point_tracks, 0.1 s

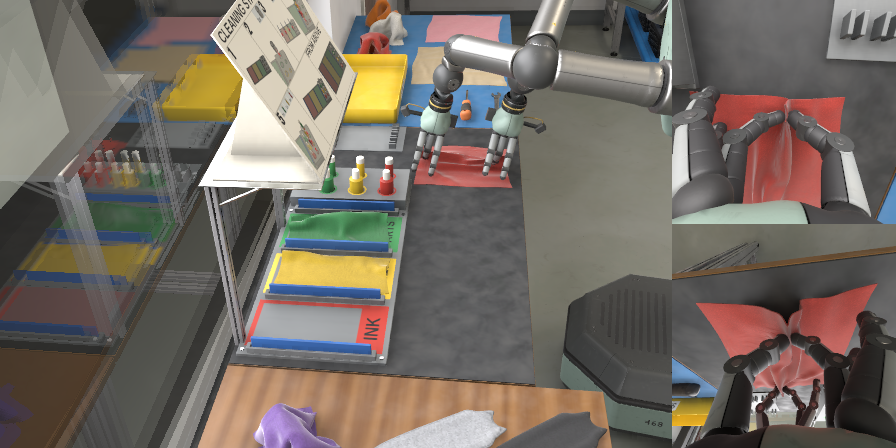R 420 -180 2030, -17 76 63, -18 60 -78, 0, tips 0 -3 143, 23 85 142, 0 14 147, -23 88 141. L 244 -191 2084, -16 76 62, 19 -60 78, 1, tips 0 12 144, 23 -77 145, 0 -6 144, -23 -78 145. Base. Camera 1097, -7 -81 -58
0: (508.2, 116.4, 1.955)
1: (494.3, 152.9, 2.038)
2: (494.1, 157.0, 2.022)
3: (0.000, -0.003, 0.143)
4: (0.023, 0.085, 0.142)
5: (0.000, 0.014, 0.147)
6: (-0.023, 0.088, 0.141)
10: (436.0, 114.8, 2.009)
11: (425.5, 150.5, 2.092)
12: (424.7, 154.5, 2.076)
13: (0.000, 0.012, 0.144)
14: (0.023, -0.077, 0.145)
15: (0.000, -0.006, 0.144)
16: (-0.023, -0.078, 0.145)
base: (0.000, 0.000, 0.000)

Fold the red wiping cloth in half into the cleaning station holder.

0: (507.9, 115.2, 1.953)
1: (494.1, 151.8, 2.037)
2: (493.9, 155.8, 2.021)
3: (0.000, -0.001, 0.143)
5: (0.000, 0.006, 0.144)
6: (-0.023, 0.092, 0.137)
10: (435.8, 112.7, 2.006)
11: (425.3, 148.6, 2.088)
12: (424.6, 152.5, 2.073)
13: (0.000, 0.010, 0.143)
14: (0.023, -0.083, 0.143)
15: (0.000, -0.005, 0.144)
16: (-0.023, -0.083, 0.142)
